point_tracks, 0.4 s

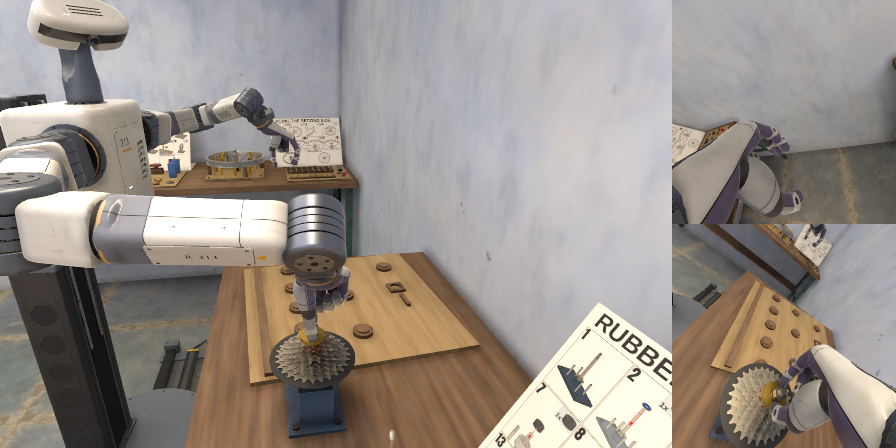R -36 154 609, 0 93 37, 3 -37 93, 13, tips 14 27 124, 15 67 125, 6 43 74, -10 40 66, -22 39 59. L -171 -207 1329, 1 93 36, -81 22 -54, 55, tips 15 -12 124, 24 -82 125, 7 -82 125, -10 -40 66, -21 -39 59. Base. Camera 526, 0 -93 -36
0: (309.6, 253.1, 0.565)
1: (310.6, 330.5, 0.593)
2: (312.4, 317.3, 0.624)
3: (0.014, 0.027, 0.124)
4: (0.015, 0.067, 0.125)
5: (0.006, 0.043, 0.074)
6: (-0.010, 0.040, 0.066)
7: (-0.022, 0.039, 0.059)
10: (281.7, 124.5, 1.286)
11: (273.8, 162.7, 1.308)
12: (293.6, 159.7, 1.349)
13: (0.015, -0.012, 0.124)
14: (0.024, -0.082, 0.125)
15: (0.007, -0.082, 0.125)
16: (-0.010, -0.040, 0.066)
17: (-0.021, -0.039, 0.059)
base: (0.000, 0.000, 0.000)

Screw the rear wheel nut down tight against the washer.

0: (309.3, 252.6, 0.564)
1: (316.6, 328.7, 0.596)
2: (305.2, 317.9, 0.621)
3: (0.015, 0.027, 0.124)
4: (0.015, 0.066, 0.125)
5: (0.006, 0.044, 0.075)
7: (-0.021, 0.039, 0.059)
10: (281.7, 124.3, 1.286)
11: (273.6, 162.5, 1.309)
12: (293.6, 159.5, 1.350)
17: (-0.021, -0.040, 0.059)
